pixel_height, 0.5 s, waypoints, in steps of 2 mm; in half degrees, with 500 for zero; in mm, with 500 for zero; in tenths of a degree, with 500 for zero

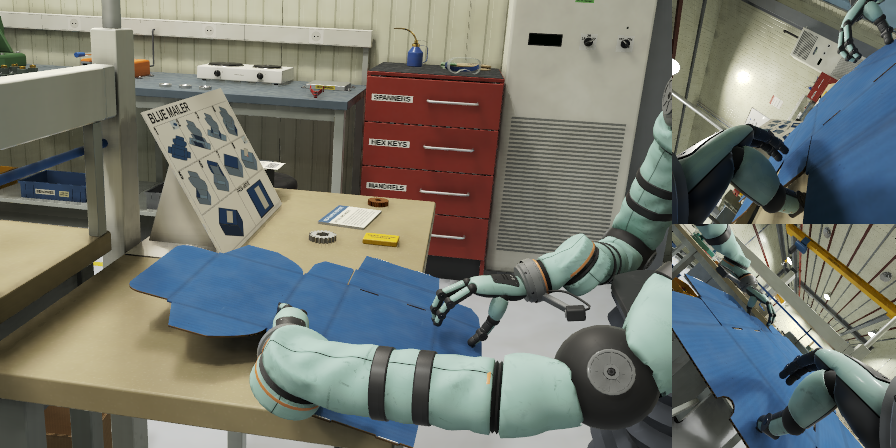R 197 445 963, -53 85 -5, -84 -53 -7, 52, tips 13 8 105, 17 72 106, 4 72 105. L -48 421 818, -21 76 61, -1 62 -78, 53, tips 12 -6 104, 18 -72 105, 4 -72 105. Base. Camera 1255, 1 29 96, 100 -4 0

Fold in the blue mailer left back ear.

R449309419507487495512t500492499i500505500m500505500 L285348417500500500500t500500500i500500500 B500500500
